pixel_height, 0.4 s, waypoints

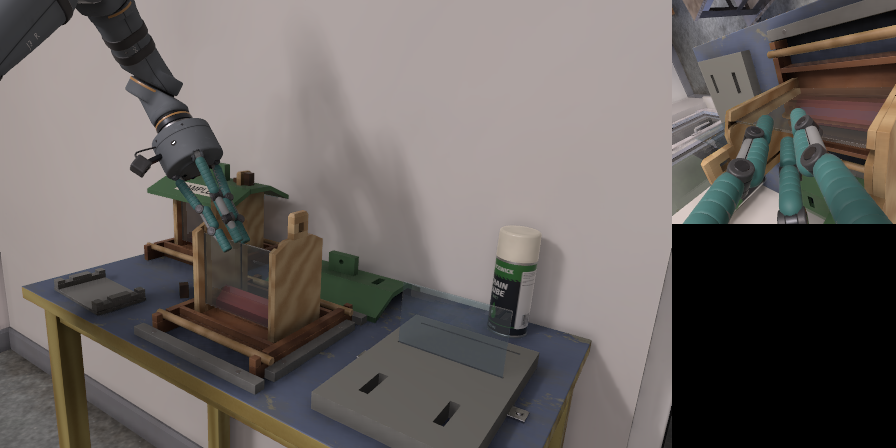R -153 237 779, 52 77 -36, -84 55 -2, 22. Base. Camera 385, 1 26 97, 100 -5 0

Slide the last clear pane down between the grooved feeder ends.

R243204204500500500500 B500500500
